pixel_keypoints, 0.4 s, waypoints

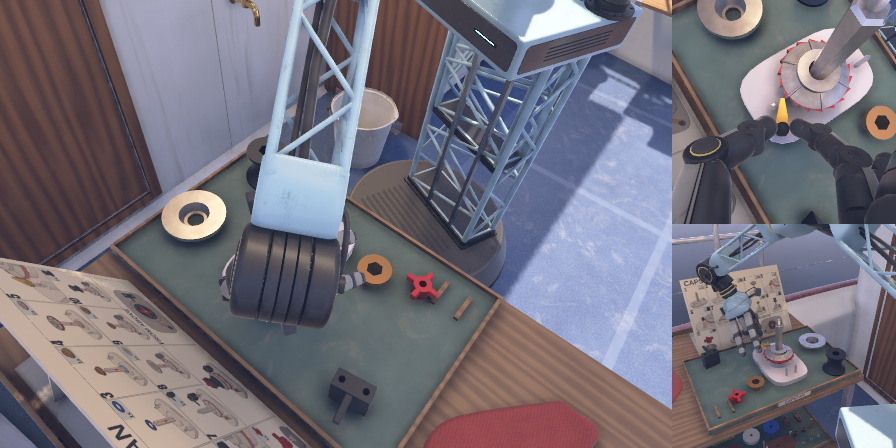R -91 77 675, -17 12 98, 96 -22 19, 13, tips 0 -20 176, 30 121 160, 0 17 178, -30 118 163. Camera 699, 7 -61 -79

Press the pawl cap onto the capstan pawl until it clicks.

R440581505421587502451576506t500494501i500503497m500506501r500506495
